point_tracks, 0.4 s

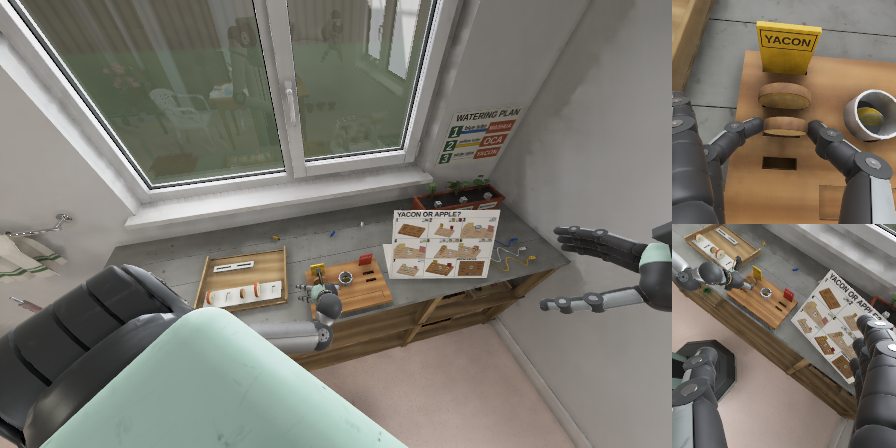R 398 80 395, -51 6 86, 59 -70 40, 126, tips 0 -75 145, 23 74 147, 0 74 147, -23 74 147. L -55 249 879, -15 3 99, 97 -17 15, 39, tips 0 30 145, 23 -90 139, 0 -26 146, -23 -89 140. Base. Head 31 46. Camera 1636, 0 -69 -72
0: (687.0, 279.2, 0.292)
1: (552.1, 303.5, 0.366)
2: (568.0, 238.6, 0.425)
3: (0.000, -0.075, 0.145)
4: (0.023, 0.074, 0.147)
5: (0.000, 0.074, 0.147)
6: (-0.023, 0.074, 0.147)
10: (324.2, 295.0, 0.761)
11: (328.3, 284.7, 0.884)
12: (313.7, 288.0, 0.875)
13: (0.000, 0.030, 0.145)
14: (0.023, -0.090, 0.139)
15: (0.000, -0.026, 0.146)
16: (-0.023, -0.089, 0.140)
base: (0.000, 0.000, 0.000)
head: (0.548, 0.804)

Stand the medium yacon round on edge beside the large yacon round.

0: (687.0, 279.1, 0.292)
1: (552.0, 303.5, 0.366)
2: (567.9, 238.5, 0.424)
10: (323.8, 295.7, 0.765)
11: (326.2, 285.9, 0.887)
12: (315.3, 288.3, 0.880)
13: (0.000, 0.027, 0.144)
14: (0.023, -0.094, 0.137)
15: (0.000, -0.020, 0.145)
16: (-0.023, -0.093, 0.136)
